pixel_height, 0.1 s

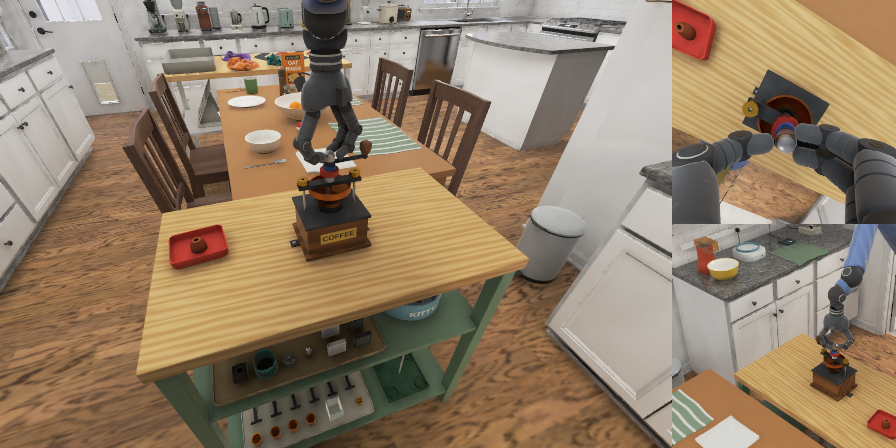R -17 302 618, 1 100 -1, 72 0 69, 22, tips 0 -23 158, 15 21 160, -15 21 160. Base. Head -3 38. Camera 526, 0 62 79, 100 0 0

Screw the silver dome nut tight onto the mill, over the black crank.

R327157224500500500492t500506501i500495500m500495500 E501500
